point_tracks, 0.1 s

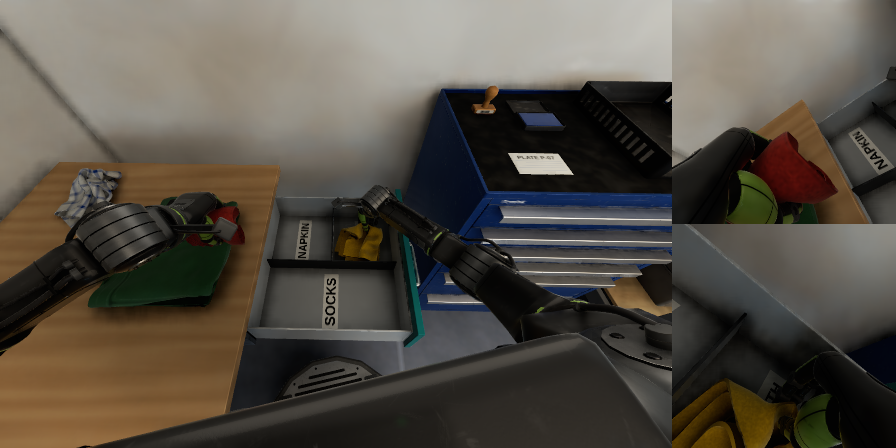R 92 10 869, 0 73 69, 3 -69 73, 0, tips 6 40 122, 22 52 123, 4 60 125, -12 51 121, -28 54 109. L -236 14 516, -1 47 88, 6 88 -47, 26, tips 15 -28 124, 21 -69 125, 4 -69 125, -13 -64 122, -28 -66 109. Base. Head -12 54. Camera 1388, 0 -58 -81
0: (364.8, 197.9, 0.787)
1: (362.1, 227.9, 0.862)
2: (361.8, 223.8, 0.876)
3: (0.006, 0.040, 0.122)
4: (0.022, 0.052, 0.123)
5: (0.004, 0.060, 0.125)
6: (-0.012, 0.051, 0.121)
7: (-0.028, 0.054, 0.109)
10: (189.1, 196.8, 0.410)
11: (216.6, 240.3, 0.505)
12: (220.1, 220.1, 0.526)
13: (0.015, -0.028, 0.124)
14: (0.021, -0.069, 0.125)
15: (0.004, -0.069, 0.125)
16: (-0.013, -0.064, 0.122)
17: (-0.028, -0.066, 0.109)
base: (0.000, 0.000, 0.000)
head: (-0.201, 0.949)

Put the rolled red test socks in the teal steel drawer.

0: (364.6, 198.8, 0.795)
1: (361.9, 227.7, 0.872)
2: (361.6, 223.6, 0.887)
3: (0.018, 0.067, 0.110)
4: (0.020, 0.041, 0.118)
5: (0.004, 0.050, 0.121)
6: (-0.012, 0.048, 0.120)
10: (189.2, 196.8, 0.410)
11: (216.7, 240.1, 0.505)
12: (220.1, 220.1, 0.526)
13: (0.015, -0.029, 0.124)
14: (0.021, -0.069, 0.126)
16: (-0.013, -0.063, 0.122)
17: (-0.028, -0.067, 0.109)
head: (-0.199, 0.949)
